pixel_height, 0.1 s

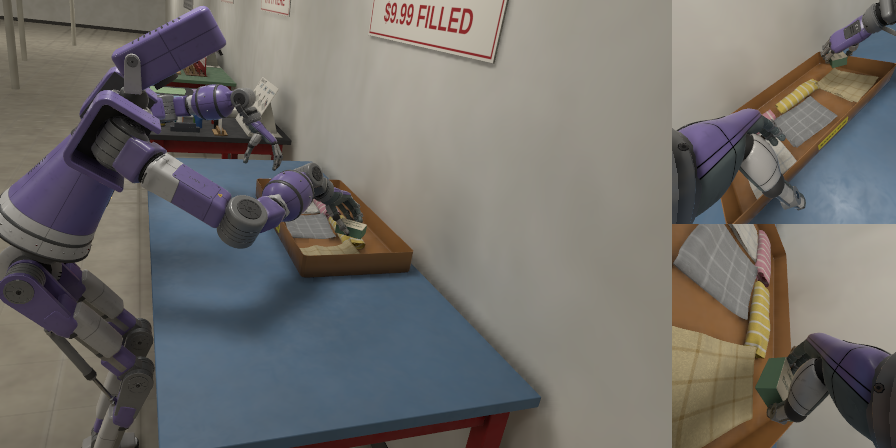R 114 582 1442, 60 79 -15, 32 -6 94, 48, tips 15 13 124, 21 75 125, 4 76 125, -12 72 122. L -194 511 1743, -13 97 -21, -99 -14 -2, 83, tips 15 2 125, 21 -96 125, 4 -96 126, -12 -96 122. Base. Camera 694, 5 37 93, 99 -12 0

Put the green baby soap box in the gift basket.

R358228105500503500485t499509499i500495499m500497499r500498499 L259162182500500500501t500499500i500500500m500500500r500500500
